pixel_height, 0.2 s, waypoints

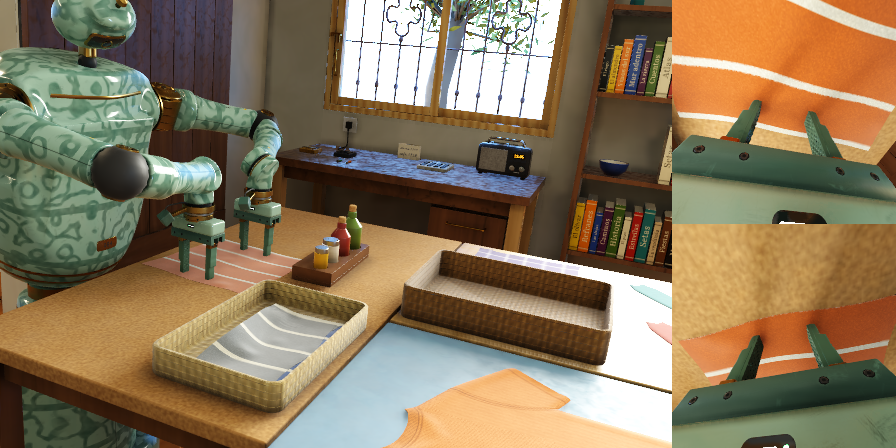R -266 492 1323, 0 100 0, -88 0 47, 60. L -161 492 1514, 0 100 0, -88 0 48, 60. Base. Camera 505, 2 26 96, 100 -8 0

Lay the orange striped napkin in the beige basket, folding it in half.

R196271008500500500501 L255249008500500501501 B500500500
